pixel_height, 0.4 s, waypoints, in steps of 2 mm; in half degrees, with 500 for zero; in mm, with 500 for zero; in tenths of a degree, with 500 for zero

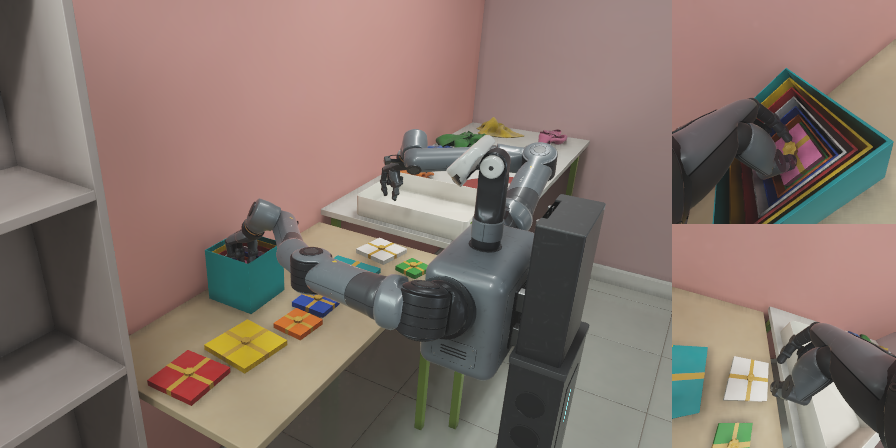R 182 705 1778, 0 100 0, -37 0 93, 15, tips 17 24 123, 25 68 124, 6 44 74, -13 40 66. L -267 838 1549, -1 100 0, 79 1 -61, 9, tips 17 -28 123, 25 -63 125, 6 -44 69, -13 -41 62. Base. Camera 1698, 0 42 91, 100 -1 0

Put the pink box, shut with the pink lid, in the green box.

R390193497500500500501t500500500i500500500m500500500r500500500 L244267422501500499491t501496499i500504499m500500500r500500500 B500500500
